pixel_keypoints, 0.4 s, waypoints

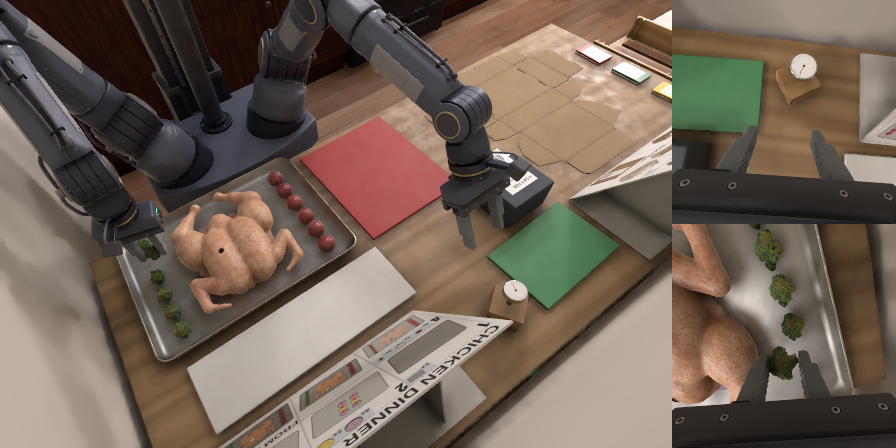R -375 57 812, 7 57 82, -94 32 -14, 32. L 265 14 715, 33 81 48, -82 50 -28, 60. Base. Camera 742, -7 -57 -82

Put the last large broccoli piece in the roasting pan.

R286508563324548556303559556 L660477443658587430691550433 B500500500
